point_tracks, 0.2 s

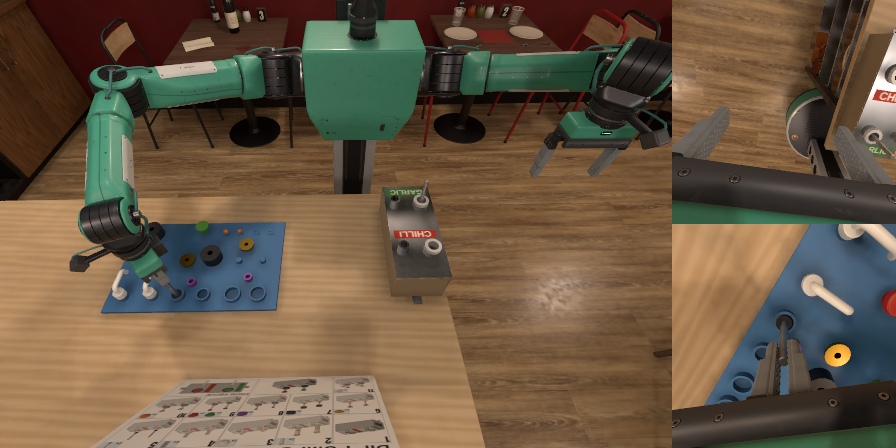R -405 124 728, 1 62 78, -69 -57 45, 9. L 470 -111 642, 1 62 79, -100 0 1, 110. Base. Camera 758, -1 -62 -79
0: (134.5, 247.5, 0.634)
1: (163.5, 280.3, 0.722)
2: (158.1, 272.4, 0.735)
10: (603.2, 117.4, 0.547)
11: (532.3, 169.1, 0.642)
12: (596.2, 168.9, 0.641)
base: (0.000, 0.000, 0.000)

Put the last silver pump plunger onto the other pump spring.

0: (132.4, 245.1, 0.627)
1: (161.0, 277.4, 0.716)
2: (157.2, 271.8, 0.726)
10: (603.2, 117.5, 0.547)
11: (532.3, 169.2, 0.642)
12: (596.1, 169.0, 0.641)
